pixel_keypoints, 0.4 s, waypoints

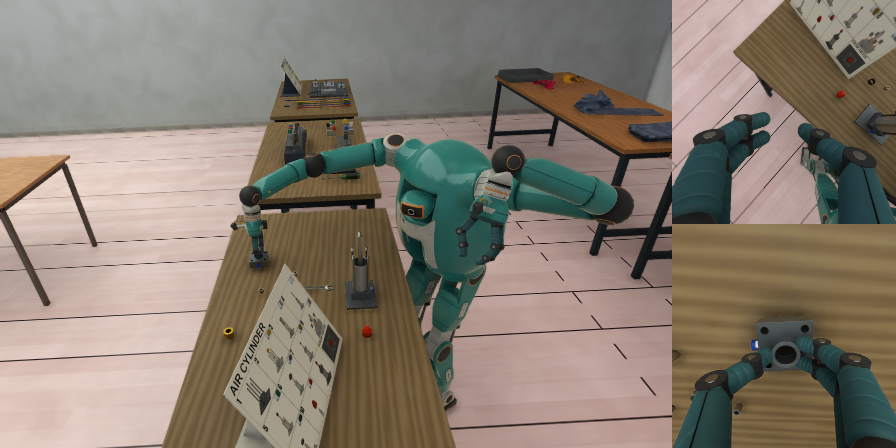R -290 105 1586, 3 86 51, -10 -51 86, 22, tips 0 -20 145, 12 20 146, -12 19 146. L 332 74 1034, -27 94 21, -67 -34 66, 30, tips 0 24 146, 12 -23 147, -12 -23 147. Base. Camera 940, -3 -86 -51

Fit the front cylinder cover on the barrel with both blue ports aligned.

R417493495421538499421533491t500532482i500474489m500474488 L652475500627539498643549502t500501500i500500500m500500500 B500500500
